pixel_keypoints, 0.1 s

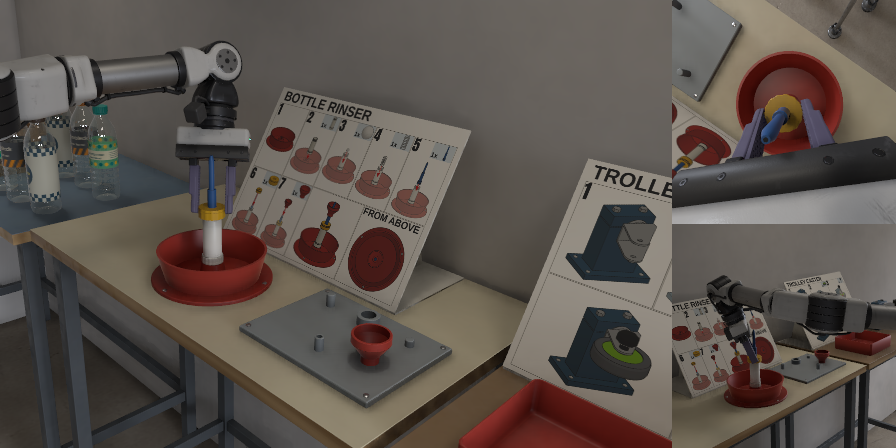R -195 -29 1043, -3 100 -2, -100 -3 -7, 41. Base. Camera 1287, 5 -93 -36

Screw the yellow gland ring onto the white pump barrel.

R390361498391476492364469510 B500500500
